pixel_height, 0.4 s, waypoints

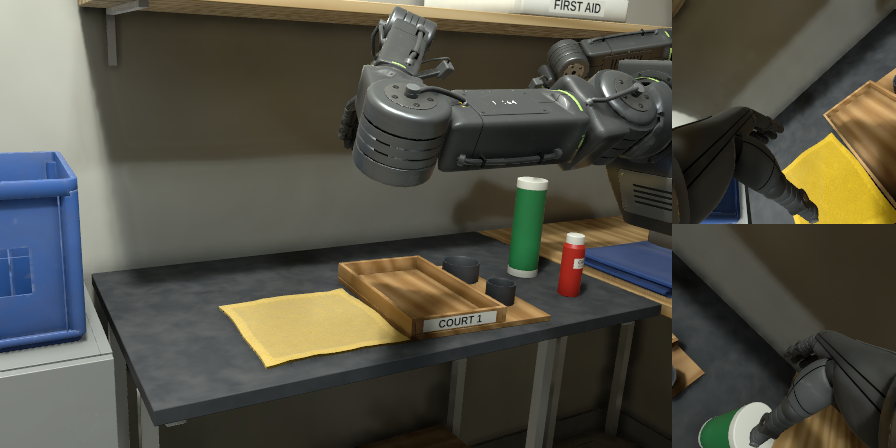R 404 171 1420, 0 100 0, -52 0 86, 81, tips 13 -10 103, 18 89 104, 3 90 105, -11 90 102, -24 88 86. L 69 146 1070, 0 100 0, 46 0 -89, 81, tips 13 10 103, 18 -89 104, 3 -90 105, -11 -90 102, -24 -88 86. Base. Camera 468, 1 25 97, 100 -4 0

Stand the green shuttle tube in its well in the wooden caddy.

R532166247500488500500 L374147322
